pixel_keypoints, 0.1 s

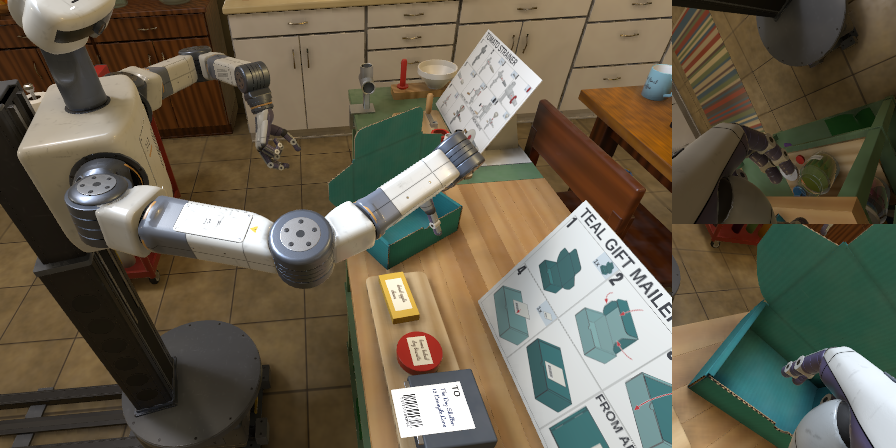R 184 -14 956, 20 74 65, -54 -46 70, 96, tips 15 -10 124, 24 103 125, 6 104 126, -10 41 63, -21 39 57. L -125 -185 1179, 78 54 33, 57 -82 -1, 41, tips 15 -19 124, 24 -75 125, 6 -74 125, -10 -40 66, -21 -39 60. Base. Camera 763, -4 -75 -66

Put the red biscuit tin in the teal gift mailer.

R580439447601529448568486455t500497499i499503499m500501500r500499502l501500501 L417357499459386499448409499m500500500r500500500l500500500 B500500500
